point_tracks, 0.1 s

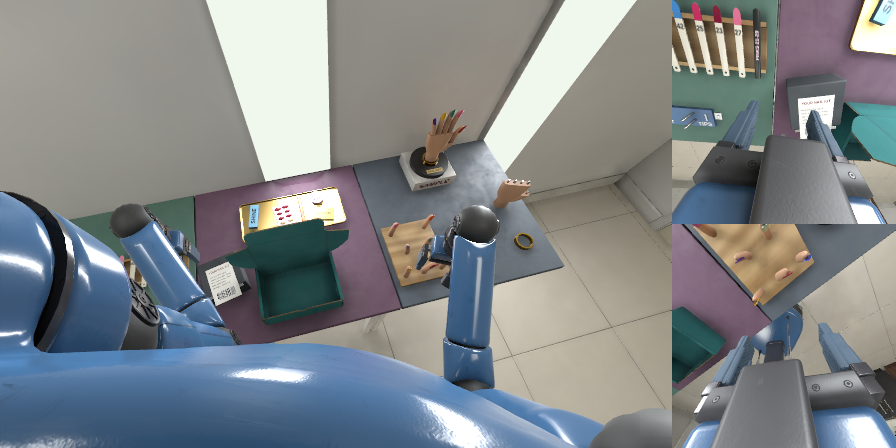R 263 110 775, 0 48 88, 97 20 -11, 94. L -419 94 830, -1 44 90, 99 -13 7, 70. Base. Camera 942, 0 -48 -88
0: (455.8, 246.9, 0.670)
1: (416.7, 261.9, 0.781)
2: (462.5, 271.6, 0.768)
10: (157.2, 240.5, 0.722)
11: (196.9, 255.6, 0.833)
12: (162.7, 260.3, 0.826)
base: (0.000, 0.000, 0.000)

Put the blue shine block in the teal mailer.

0: (456.6, 247.3, 0.669)
1: (417.3, 262.2, 0.780)
2: (463.1, 271.9, 0.768)
10: (157.5, 240.7, 0.721)
11: (197.2, 255.7, 0.832)
12: (162.9, 260.4, 0.825)
base: (0.026, 0.028, -0.096)
